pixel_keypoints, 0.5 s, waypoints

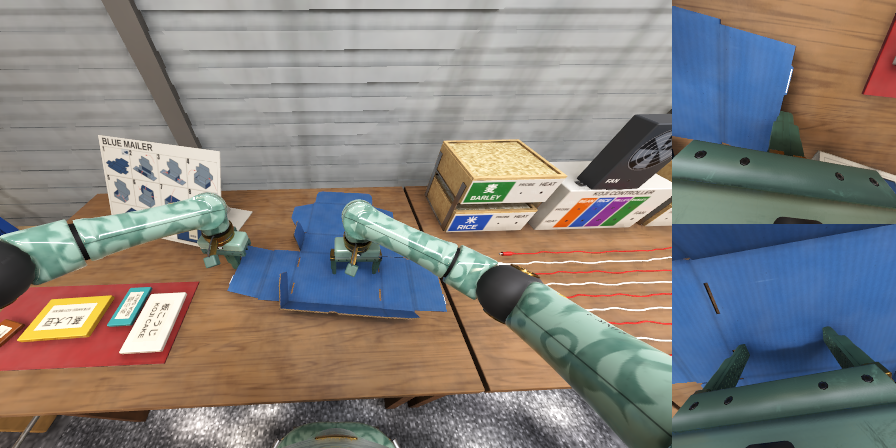R 52 130 644, 0 67 74, -100 1 -1, 103. L -287 115 647, 0 70 72, -100 -6 5, 0. Base. Head 0 46. Camera 568, 0 -70 -72

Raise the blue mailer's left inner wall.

R520533513540569511495570511 L393501442403546451413546449 B500500500
